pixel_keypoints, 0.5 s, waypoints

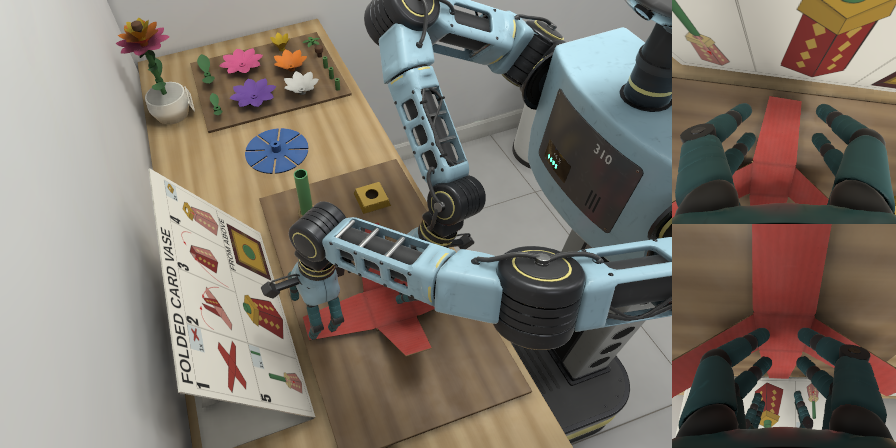R 125 113 934, -27 68 68, 35 73 -59, 28, tips 19 -22 131, 19 22 131, -19 22 131, -19 -22 131. L -40 153 907, -7 64 76, -42 -71 56, 67, tips 19 41 131, 19 -42 131, -19 -41 131, -19 41 131. Base. Camera 882, -7 -62 -78

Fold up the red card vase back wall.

R593546531561589530572625526t500500500i500501500m500500500r500500500 L477577515467606513479663512t500500500i500500500m500500500r500500500 B500500500
